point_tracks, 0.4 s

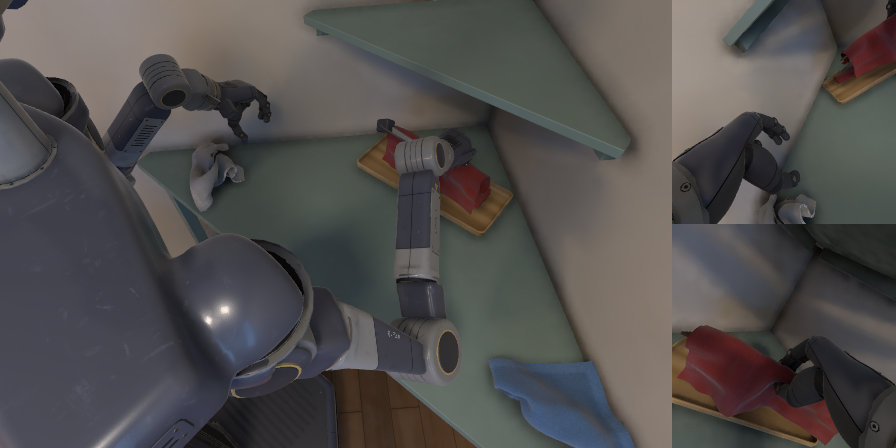R 229 -134 895, 12 31 94, 68 -72 15, 4, tips 15 36 123, 23 57 125, 6 55 124, -11 43 56, -22 41 51. L -181 -215 904, 13 49 86, -58 74 -33, 49, tips 15 -15 124, 24 -79 126, 7 -80 125, -10 -40 66, -21 -39 60. Base. Camera 776, -5 -59 -81
0: (448.6, 132.8, 0.782)
1: (437.1, 165.2, 0.893)
2: (444.4, 157.4, 0.897)
3: (0.015, 0.036, 0.123)
4: (0.023, 0.057, 0.125)
5: (0.006, 0.055, 0.124)
6: (-0.011, 0.043, 0.056)
7: (-0.022, 0.041, 0.051)
10: (233.5, 81.9, 0.800)
11: (241.9, 135.4, 0.892)
12: (262.4, 114.3, 0.915)
13: (0.015, -0.015, 0.124)
14: (0.024, -0.079, 0.126)
15: (0.007, -0.080, 0.125)
16: (-0.010, -0.040, 0.066)
17: (-0.021, -0.039, 0.060)
base: (0.000, 0.000, 0.000)

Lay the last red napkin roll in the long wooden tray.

0: (452.7, 126.4, 0.805)
1: (440.1, 160.1, 0.915)
2: (445.8, 154.0, 0.919)
3: (0.015, 0.043, 0.122)
4: (0.023, 0.053, 0.124)
5: (0.006, 0.053, 0.123)
6: (-0.011, 0.043, 0.055)
10: (233.6, 81.9, 0.800)
11: (242.0, 135.4, 0.892)
12: (262.5, 114.3, 0.915)
